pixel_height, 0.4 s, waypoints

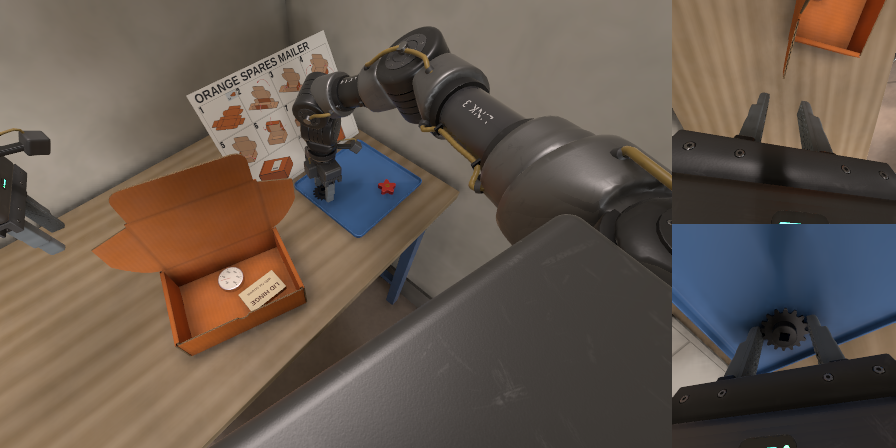R -32 670 583, 0 100 0, 49 0 -87, 53. L -430 414 269, 8 100 4, 45 0 -89, 35. Base. Camera 687, 0 82 57, 100 0 0

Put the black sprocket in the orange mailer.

R322165108500500500498 L051234273500500500500 B500500500
